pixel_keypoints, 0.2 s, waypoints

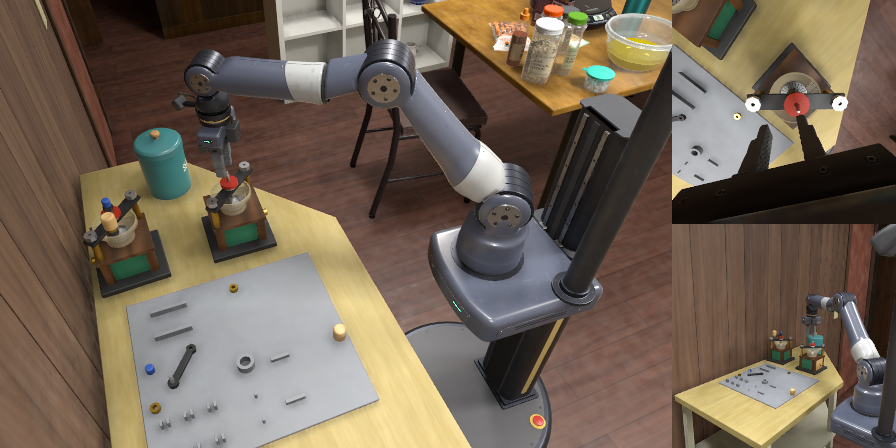R -245 -127 1163, -1 70 71, 13 -71 69, 34. Base. Camera 977, -1 -70 -71

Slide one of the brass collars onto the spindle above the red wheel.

R377377476384458477389433478 B500500500
